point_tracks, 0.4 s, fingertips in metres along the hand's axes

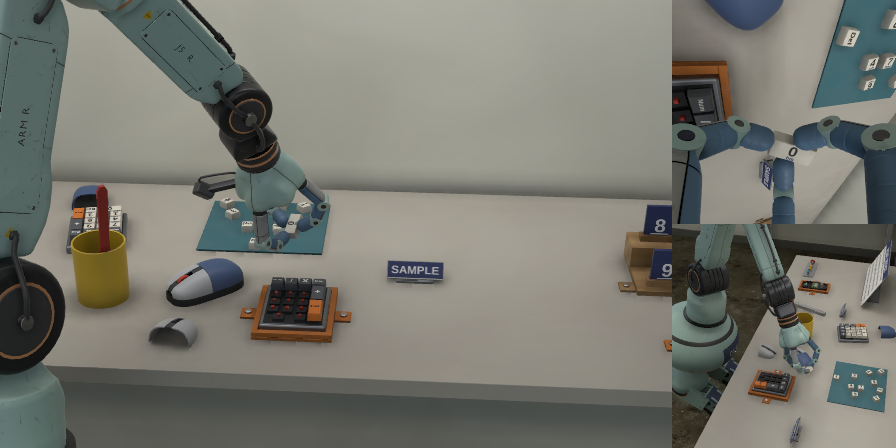R -63 10 1568, 25 65 72, 43 -74 52, 19, tips 0 -17 132, 15 8 133, -16 9 133. Base. Camera 1592, 0 -89 -45
0: (265.1, 172.1, 1.481)
1: (283.6, 240.9, 1.558)
2: (296.2, 220.0, 1.578)
3 thumb: (0.000, -0.017, 0.132)
4 index: (0.015, 0.008, 0.133)
5 middle: (-0.016, 0.009, 0.133)
base: (0.000, 0.000, 0.000)

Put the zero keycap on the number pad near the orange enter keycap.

0: (255.6, 193.6, 1.424)
1: (267.3, 264.9, 1.501)
2: (292.0, 253.9, 1.506)
4 index: (0.013, 0.007, 0.132)
5 middle: (-0.014, 0.008, 0.131)
